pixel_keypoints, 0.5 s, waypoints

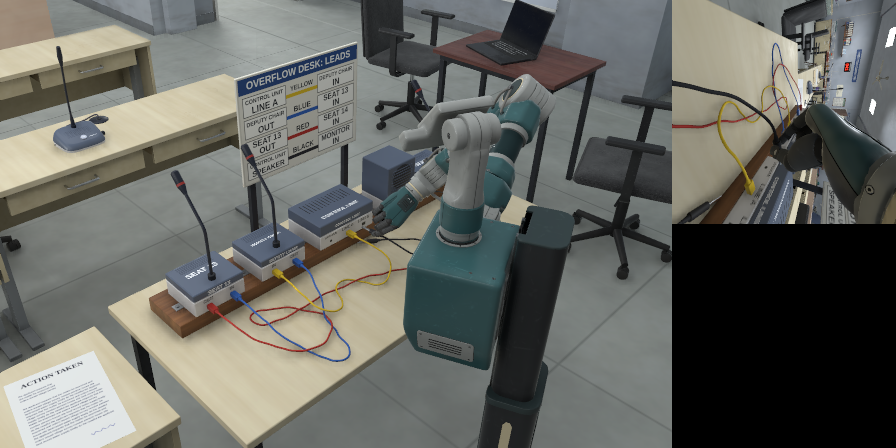R 110 18 1791, -61 46 64, -41 51 -75, 0, tips 22 36 124, 16 58 125, 7 45 63, -10 42 56, -22 42 51. Base. Camera 1128, 0 -84 -55

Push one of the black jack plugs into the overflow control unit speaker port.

R546493486525514497518520496t497520492i503481492m500500500r500500500l501499501 B500500500
